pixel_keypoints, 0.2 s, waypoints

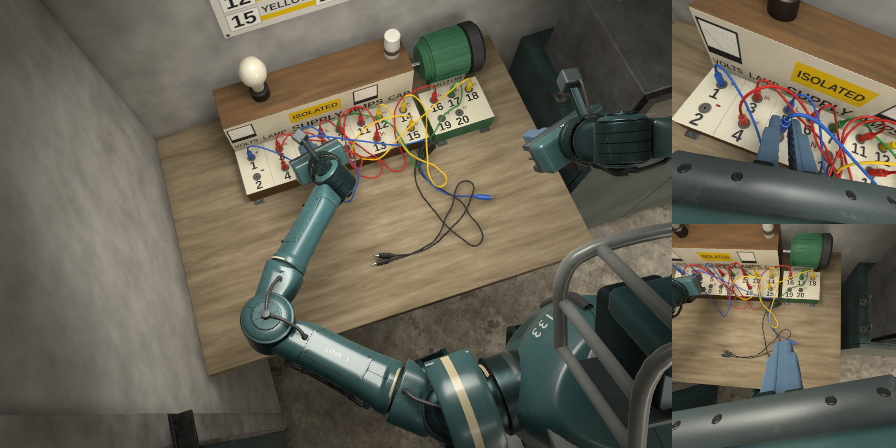R 317 -139 864, -17 -17 97, 83 -55 5, 0. L -64 -167 1194, -30 -40 86, 88 -46 9, 11. Base. Camera 2051, -8 -33 -94

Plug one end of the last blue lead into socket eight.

R739373500 L484418527474389524465395525 B500500500
